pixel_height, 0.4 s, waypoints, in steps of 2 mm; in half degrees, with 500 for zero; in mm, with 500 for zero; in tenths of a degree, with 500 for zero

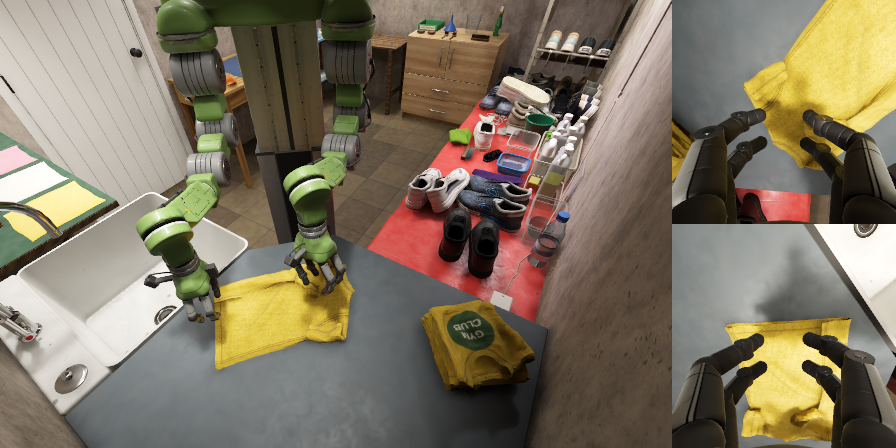R -333 656 419, 0 100 0, -25 0 97, 42, tips 19 -29 147, 18 29 147, -18 29 147, -18 -29 147. L -67 630 464, 2 99 -14, -81 10 58, 40, tips 18 28 146, 18 -28 146, -18 -28 147, -18 28 147. Base. Camera 1621, -3 69 72, 100 5 0

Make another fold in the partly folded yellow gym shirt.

R211320475500498499501t500499500i500501500m500500500r500500500 L322292486505534498499t500499500i500501500m500500500r500499500 B500500500
